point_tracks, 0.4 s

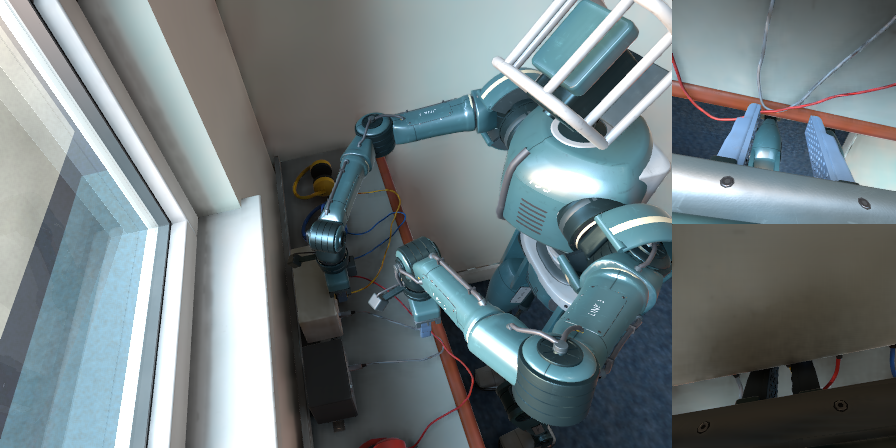R 13 161 1124, 15 65 74, -16 -73 67, 12. L 173 194 974, 16 65 74, -15 -73 67, 44. Base. Camera 986, -16 -65 -74
0: (332.8, 261.8, 1.035)
1: (341.7, 298.2, 1.113)
2: (339.4, 286.7, 1.135)
10: (418.7, 286.3, 0.885)
11: (416.4, 305.8, 0.995)
12: (425.1, 333.2, 0.952)
base: (0.000, 0.000, 0.000)

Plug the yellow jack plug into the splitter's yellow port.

0: (333.7, 261.2, 1.035)
1: (342.3, 295.7, 1.117)
2: (340.9, 288.5, 1.131)
10: (417.2, 287.3, 0.885)
11: (415.2, 306.5, 0.996)
12: (423.9, 334.0, 0.953)
base: (0.001, 0.000, 0.000)
